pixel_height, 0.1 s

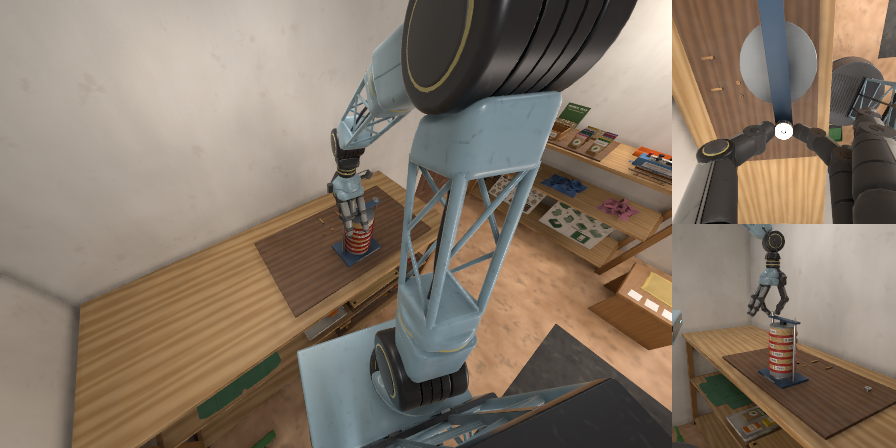R 32 590 588, 0 100 0, 45 0 -89, 20, tips 0 -23 176, 30 103 173, 0 20 178, -30 94 176. Head -17 48. Camera 885, 0 74 67, 100 0 0

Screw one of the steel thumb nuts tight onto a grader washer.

R344211296500507500485t500512495i500505497m500482493r500500500
